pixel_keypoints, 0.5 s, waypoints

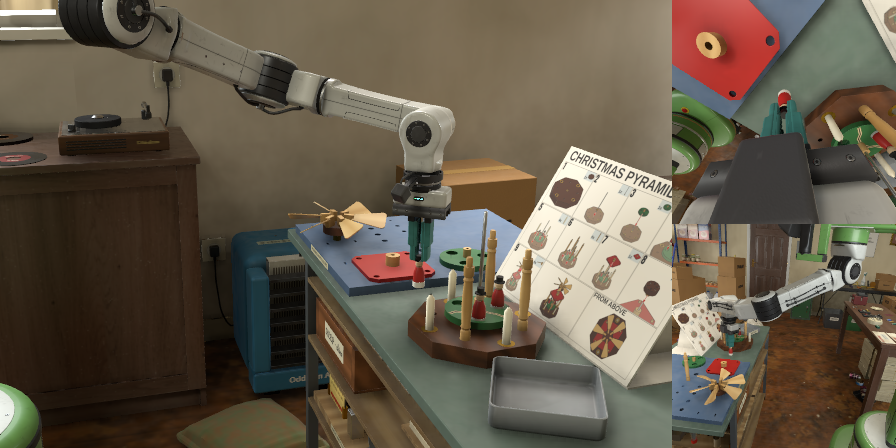R 152 52 1454, -1 95 30, 94 11 -33, 10. Base. Camera 571, 1 -95 -30

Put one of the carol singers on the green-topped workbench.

R583466509575559509587561510 B500500500
